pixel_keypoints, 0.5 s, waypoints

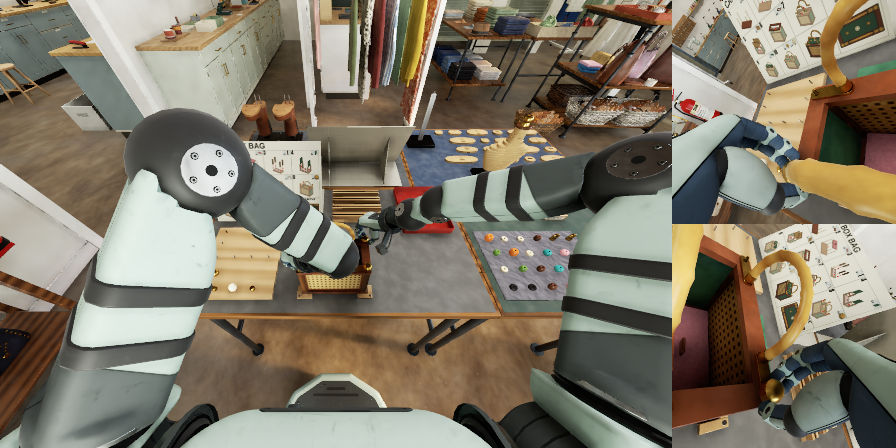R 90 43 656, 1 64 77, -66 -57 48, 19, tips 13 26 104, 20 58 105, 5 56 105, -8 34 54. L -94 113 598, 0 63 78, 79 48 -39, 20, tips 13 -22 104, 20 -54 105, 6 -56 106, -9 -34 55. Base. Head 0 50. Camera 680, 0 -63 -77

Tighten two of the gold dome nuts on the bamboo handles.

R533479499529525503529517494t502517494i499489498m500490496r500500496 L457524500464567502463557496t502480494i499509497m499510496r500500495 B500500500 E501500
